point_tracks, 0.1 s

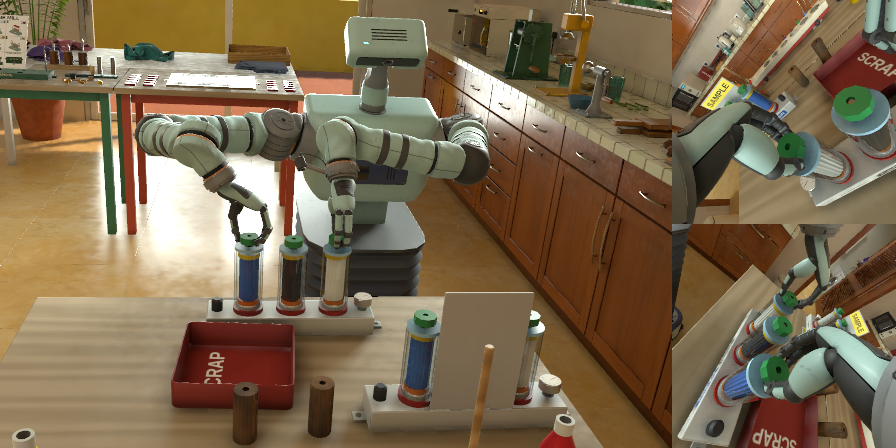R -164 26 1330, -6 93 37, 99 11 -13, 26, tips 13 18 104, 20 58 105, 5 56 105. L 5 29 1357, -6 93 36, -23 -37 90, 26, tips 12 -18 104, 20 -57 106, 5 -57 105. Base. Camera 1518, 7 -93 -37
0: (249.5, 176.7, 1.286)
1: (236.8, 235.5, 1.333)
2: (260.3, 238.4, 1.328)
3: (0.013, 0.018, 0.104)
4: (0.020, 0.058, 0.105)
5: (0.005, 0.056, 0.105)
10: (341.8, 179.0, 1.314)
11: (334.7, 233.6, 1.378)
12: (340.4, 242.8, 1.336)
13: (0.012, -0.018, 0.104)
14: (0.020, -0.057, 0.106)
15: (0.005, -0.057, 0.105)
base: (0.000, 0.000, 0.000)

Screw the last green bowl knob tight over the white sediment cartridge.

0: (249.5, 177.2, 1.286)
1: (240.4, 236.5, 1.332)
2: (256.5, 238.4, 1.328)
3: (0.016, 0.043, 0.097)
4: (0.018, 0.044, 0.101)
5: (0.005, 0.045, 0.100)
10: (341.5, 179.7, 1.314)
11: (335.4, 235.6, 1.372)
12: (339.2, 241.8, 1.343)
13: (0.014, -0.043, 0.097)
14: (0.018, -0.044, 0.101)
15: (0.005, -0.046, 0.101)
